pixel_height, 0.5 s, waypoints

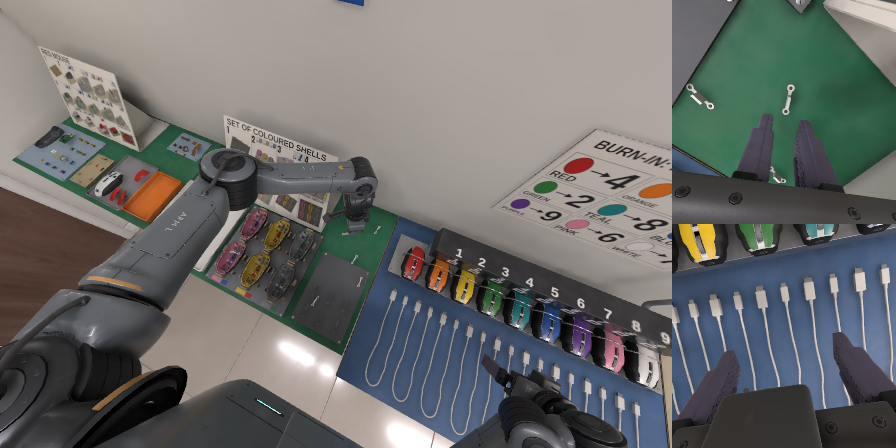R 423 647 -107, 14 94 31, 91 0 -42, 94. L 58 737 312, -1 100 0, -9 0 100, 24. Base. Head 25 66. Camera 794, 0 91 41, 100 0 0

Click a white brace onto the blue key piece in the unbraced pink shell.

R508371147 L347231019500501500490 B500500500 E499500
